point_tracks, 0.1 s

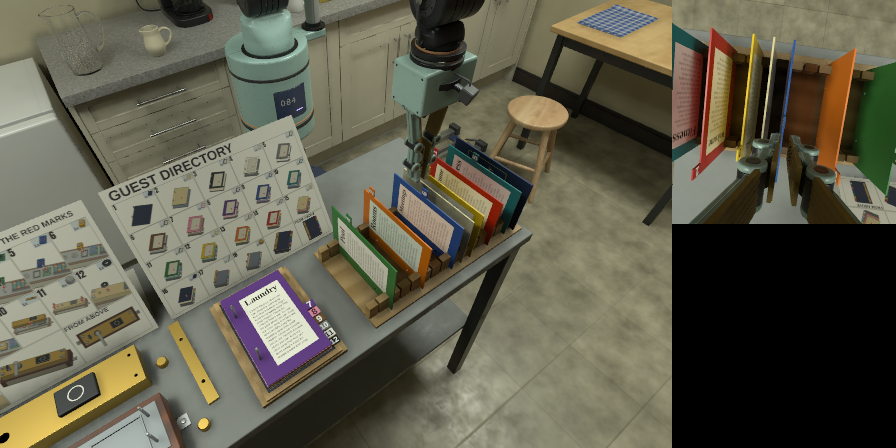R 173 -116 844, 2 68 74, -82 43 -37, 10. Base. Camera 1618, -4 -67 -74
0: (425.3, 118.3, 0.756)
1: (422.4, 165.1, 0.850)
2: (411.8, 170.5, 0.839)
base: (0.000, 0.000, 0.000)

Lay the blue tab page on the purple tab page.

0: (424.0, 131.3, 0.778)
1: (422.0, 175.0, 0.872)
2: (411.6, 180.5, 0.862)
